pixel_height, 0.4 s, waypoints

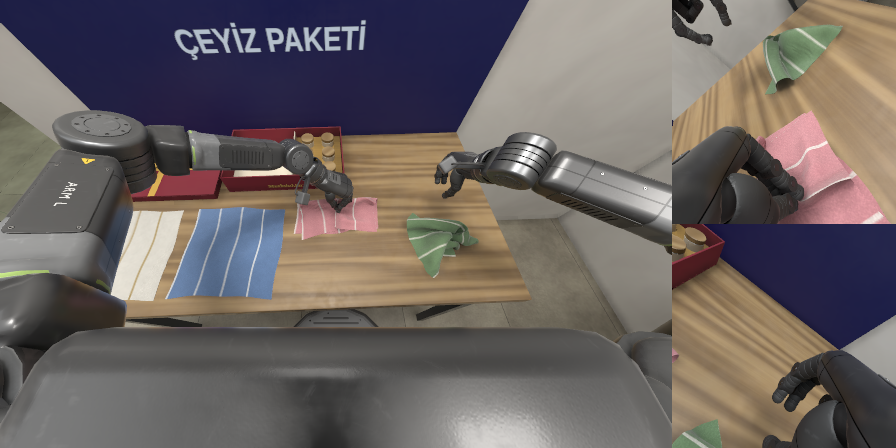R 280 462 370, 0 100 0, 0 0 100, 31, tips 15 24 124, 24 70 125, 6 70 125, -10 40 66, -21 39 59. L 7 569 378, 0 100 0, -100 0 -4, 0, tips 14 -41 125, 25 -45 124, 5 -49 125, -10 -43 56, -22 -42 51. Base. Head 0 60. Camera 614, 0 87 49, 100 0 0

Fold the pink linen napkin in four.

R443186152500500500499t500500500i500500500m500500500r500500500l500500500 L338209029t505470486i494512494m499512493r500500500l501501500 B500500500
